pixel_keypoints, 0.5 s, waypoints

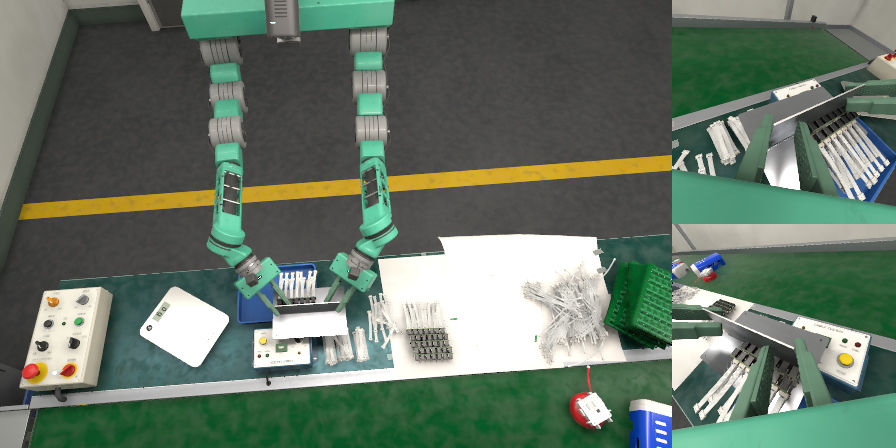R -138 230 1145, 60 79 14, -73 61 -29, 28. L -12 222 1145, -50 85 14, -80 -52 30, 28. Base. Camera 2018, -3 -47 -88

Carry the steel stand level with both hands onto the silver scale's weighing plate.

R420576498450624493445632501 L516567499491621494498627501 B497351507
